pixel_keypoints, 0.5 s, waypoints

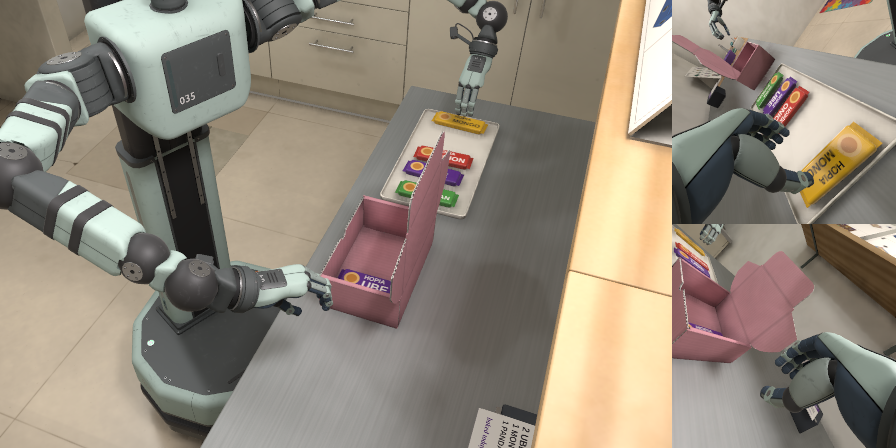R -43 121 1021, 42 56 72, 85 -53 -8, 30, tips 13 18 104, 18 60 105, 3 60 105, -10 61 102. L 304 -283 1571, 2 72 69, 41 -64 65, 52, tips 12 -7 105, 18 -71 105, 3 -72 105, -10 -72 102. Base. Camera 1779, -1 -72 -69

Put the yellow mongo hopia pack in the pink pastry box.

R433556500457629500486602500t500500500i500500500m500500500 L628268524627320524618346521t500502500i500498500m500498500r500497500 B500500500
